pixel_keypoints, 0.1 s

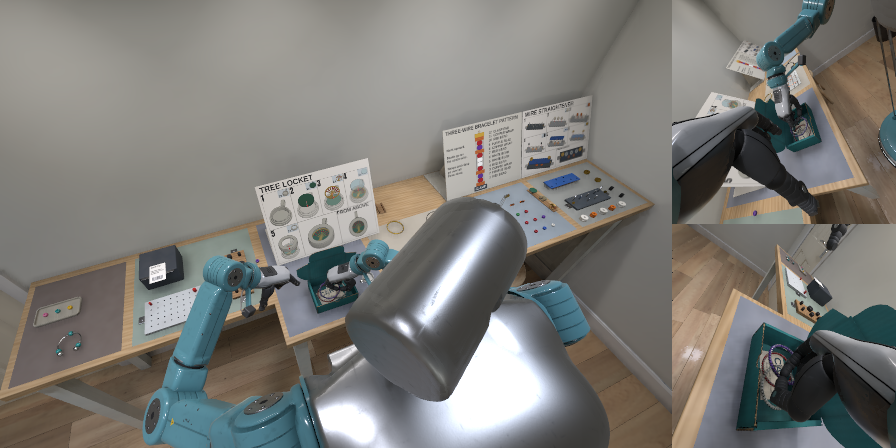R 10 219 1042, 1 66 75, -99 -10 9, 0, tips 18 37 106, 19 53 107, 7 44 64. L -153 194 861, -1 66 75, -76 48 -43, 72, tips 15 13 123, 15 -105 124, 6 -43 74. Base. Camera 966, 0 -66 -75

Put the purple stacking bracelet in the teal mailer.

R502572515504601514499600514t501503499i500497499m500500500 L438568500430618500458589500t501499501i500499500m500500500 B500500500
